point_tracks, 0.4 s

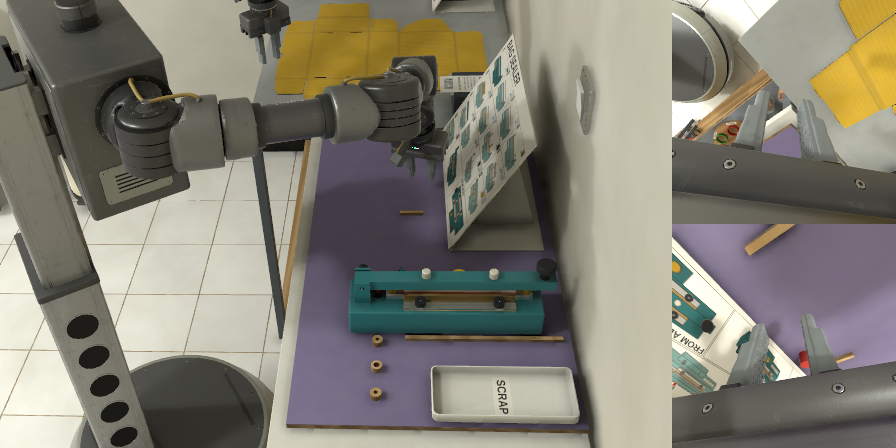R 185 -112 1785, 13 58 81, -93 -20 30, 33. L -161 -406 2002, 6 75 65, 82 -41 40, 28. Base. Camera 1973, -6 -76 -65
0: (417.9, 133.8, 1.689)
1: (432.8, 173.1, 1.777)
2: (409.0, 168.6, 1.793)
10: (262.8, 8.7, 1.924)
11: (276.9, 51.4, 2.012)
12: (259.9, 57.9, 1.992)
base: (0.000, 0.000, 0.000)

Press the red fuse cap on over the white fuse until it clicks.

0: (419.4, 113.9, 1.765)
1: (437.7, 150.7, 1.852)
2: (416.6, 144.3, 1.875)
10: (262.7, 8.7, 1.924)
11: (276.8, 51.4, 2.012)
12: (259.7, 57.9, 1.992)
